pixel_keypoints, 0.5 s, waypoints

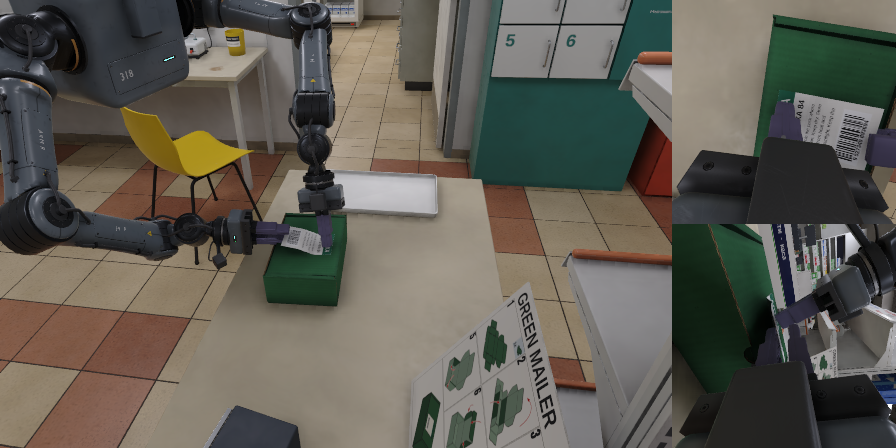R -118 22 1043, 100 4 3, 5 -81 -59, 14. L -21 38 1031, 12 97 21, -98 8 19, 0. Base. Camera 722, -3 -82 -58

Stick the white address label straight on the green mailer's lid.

R362512482416525482416506481 L482443499483523500494521498 B500500500
